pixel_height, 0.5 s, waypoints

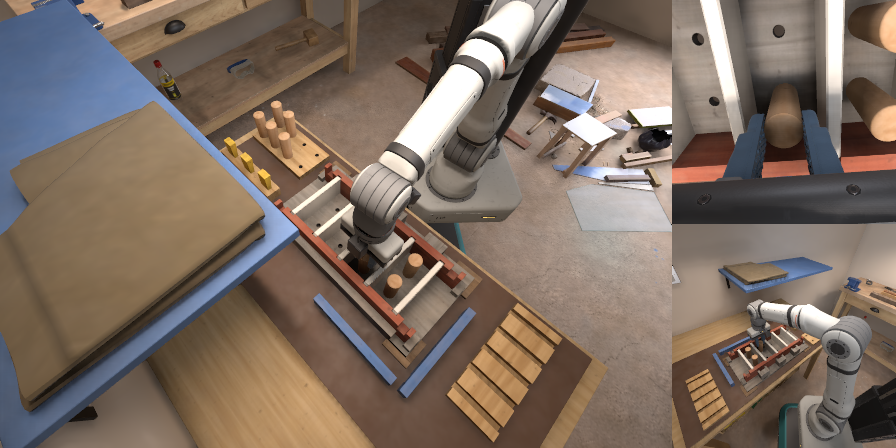R 57 586 255, -2 100 0, 68 1 -73, 28. Base. Camera 683, -1 87 49, 100 1 0

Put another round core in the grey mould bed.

R365255097500500500513 B499500500
